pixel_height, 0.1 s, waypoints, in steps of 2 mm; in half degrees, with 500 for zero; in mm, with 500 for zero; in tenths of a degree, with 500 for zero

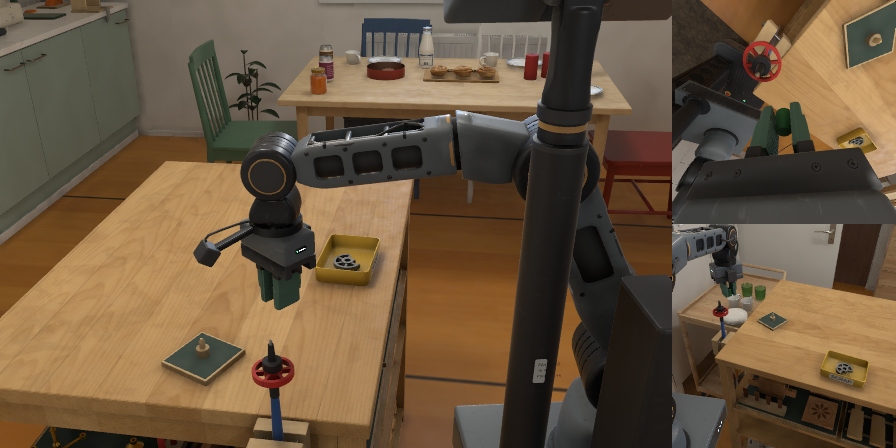R -88 509 816, -1 100 1, -69 -1 72, 18. Base. Camera 1579, -1 44 90, 100 2 0

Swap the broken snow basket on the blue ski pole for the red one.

R273304534500500500482 B500500500
